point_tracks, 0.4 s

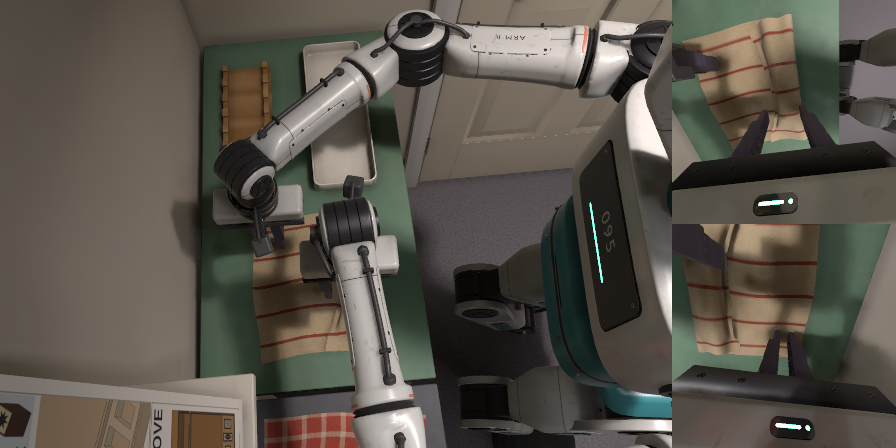R -109 30 932, 4 38 92, -100 7 1, 14. L 22 102 860, 3 39 92, 100 -7 -1, 57. Base. Camera 1674, -3 -38 -92
0: (260.9, 212.2, 0.822)
1: (281.9, 239.4, 0.932)
2: (262.4, 240.8, 0.933)
10: (348.1, 263.4, 0.749)
11: (373.0, 285.7, 0.859)
12: (324.8, 288.8, 0.860)
base: (0.000, 0.000, 0.000)

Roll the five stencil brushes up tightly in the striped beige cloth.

0: (249.0, 211.4, 0.822)
1: (273.7, 238.6, 0.932)
2: (249.7, 240.2, 0.933)
10: (288.5, 285.6, 0.747)
11: (313.1, 305.6, 0.857)
12: (281.1, 307.6, 0.858)
